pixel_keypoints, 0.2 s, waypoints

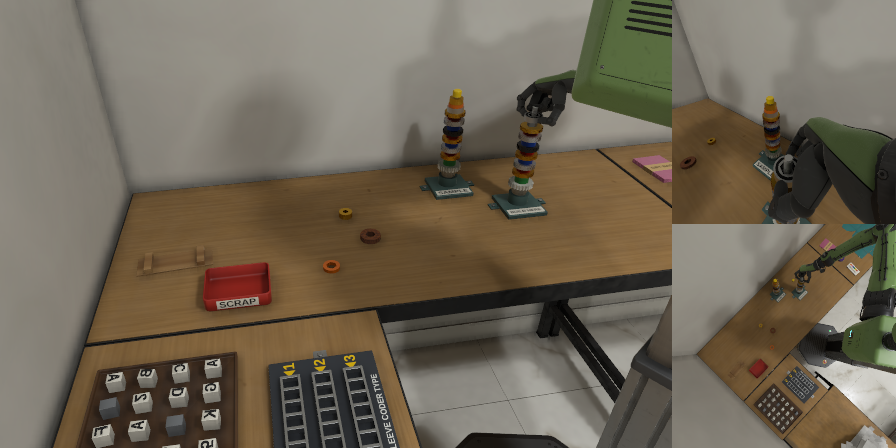R 439 -232 1185, -45 85 26, -49 -48 73, 22, tips 16 21 107, 17 71 108, 6 45 63, -11 43 55. Base. Camera 704, -2 -83 -56

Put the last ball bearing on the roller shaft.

R721272500697349505688343495t500503499i500497499m500500500r500500500 B500500500
